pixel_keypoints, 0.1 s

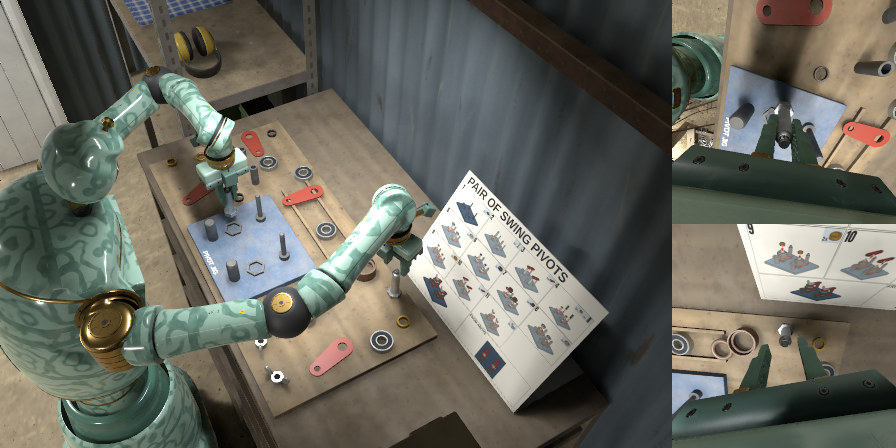R 133 88 1385, 10 58 81, 72 52 -46, 38. L -263 -66 1543, 0 66 76, 83 -42 37, 19. Base. Camera 1233, -1 -66 -75

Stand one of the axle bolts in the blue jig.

R558512500 L385419489396470487389474492 B500500500
